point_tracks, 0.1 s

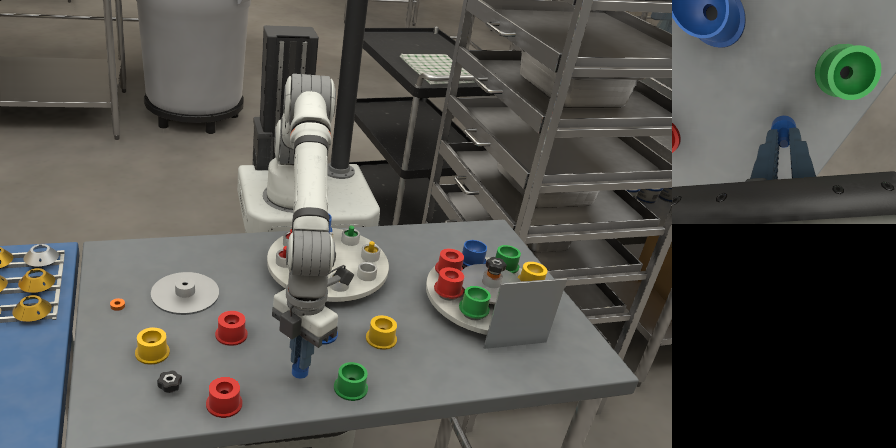R -62 237 1243, -9 85 52, 74 41 -54, 11. Base. Camera 912, 10 -85 -52
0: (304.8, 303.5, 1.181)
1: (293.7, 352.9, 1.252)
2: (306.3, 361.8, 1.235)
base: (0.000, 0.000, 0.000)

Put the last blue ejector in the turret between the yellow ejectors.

0: (317.8, 278.2, 1.209)
1: (308.3, 329.4, 1.277)
2: (316.5, 334.9, 1.266)
